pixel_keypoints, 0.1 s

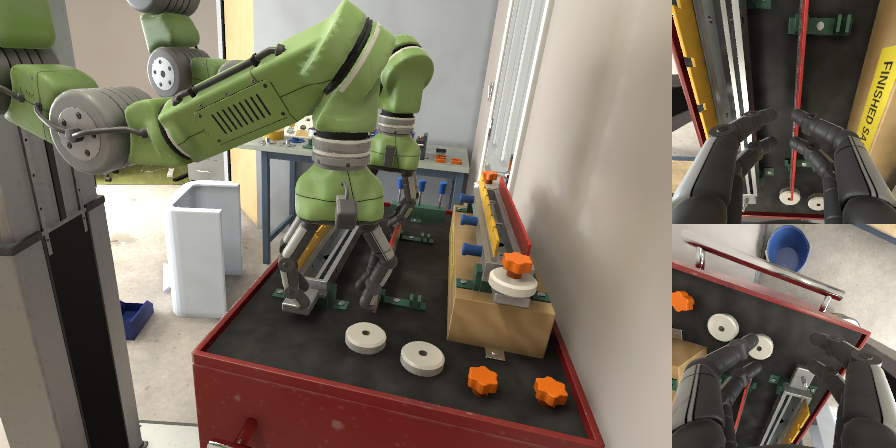R -2 76 489, -5 93 37, -99 -1 -11, 56, tips 18 -36 147, 18 36 147, -18 36 147, -18 -36 147. L 87 -14 756, -7 92 38, 96 16 -21, 14, tips 19 15 147, 18 -15 147, -18 -15 146, -18 15 147. Base. Camera 1315, 5 -93 -37

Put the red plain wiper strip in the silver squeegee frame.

R501448500530596500463596499t500500500i500500500m500500500r500500500 L564397501565497500549494499i500501499m500499500r500500501 B500500500
